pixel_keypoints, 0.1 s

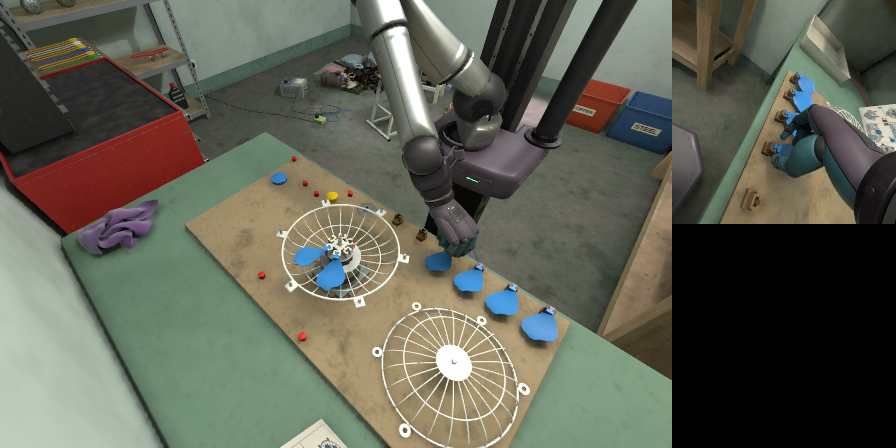R 265 54 700, 3 65 76, 67 54 -50, 15, tips 15 26 125, 15 68 125, 6 43 74, -10 41 66, -22 39 59. Base. Camera 626, -3 -65 -76

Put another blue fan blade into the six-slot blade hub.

R626486512607533508617543513t500500500i499500500m500500500r500500500l500500500 B500500500
